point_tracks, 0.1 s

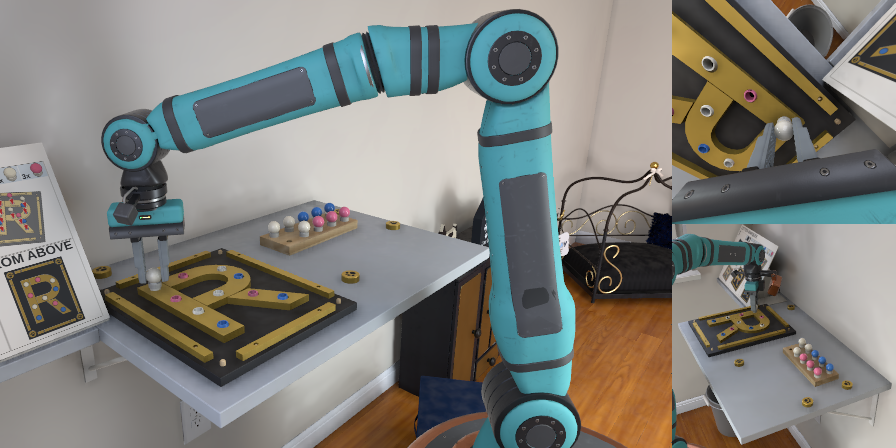R -302 82 901, -1 94 33, -97 7 -21, 24. Camera 437, 1 -94 -33
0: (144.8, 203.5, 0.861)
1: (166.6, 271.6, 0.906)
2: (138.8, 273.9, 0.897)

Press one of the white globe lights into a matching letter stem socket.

0: (144.9, 202.9, 0.861)
1: (159.5, 271.6, 0.904)
2: (146.8, 272.7, 0.899)
